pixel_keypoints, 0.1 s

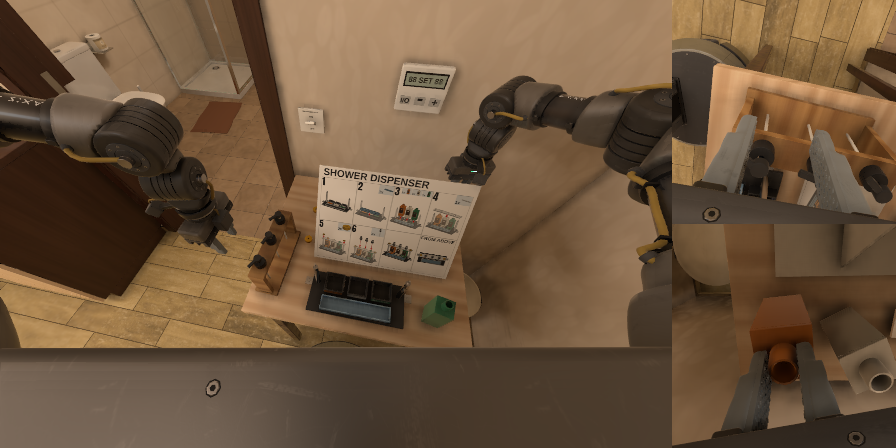R 374 -104 726, 0 55 83, -100 2 -1, 21. L -266 39 559, 1 55 84, 20 -82 54, 43. Base. Head 0 56. Camera 1497, 0 -56 -83

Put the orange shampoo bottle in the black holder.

R647377420628428431622430430 L366478499 B500500500
